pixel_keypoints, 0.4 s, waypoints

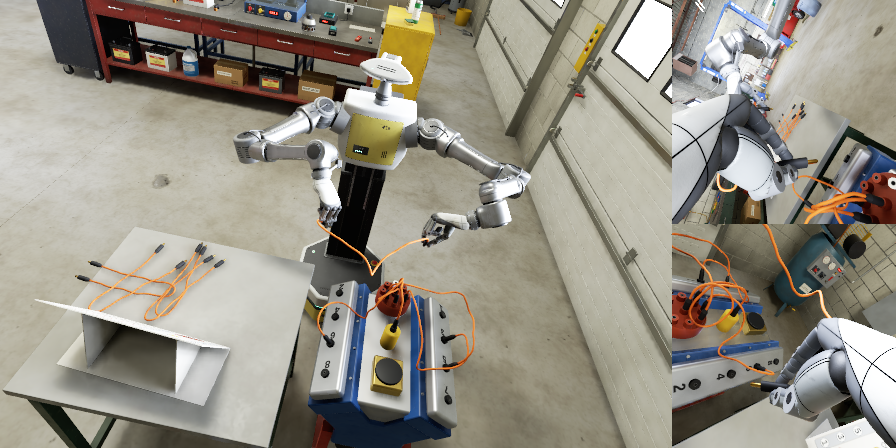R -36 -4 1307, -24 80 56, 50 59 -63, 0, tips 17 40 134, 17 60 135, 7 48 68, -12 47 60. L 304 59 1313, -54 77 35, 81 59 -6, 0, tips 17 -40 133, 18 -60 134, 7 -49 67, -11 -47 60. Base. Camera 1200, 14 -73 -66

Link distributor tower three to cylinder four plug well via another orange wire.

R497516555487563527490567525t505534483i507468482m500500500r500500500 L596533598582578557575571561t502470486i505531482r500500500 B500500500
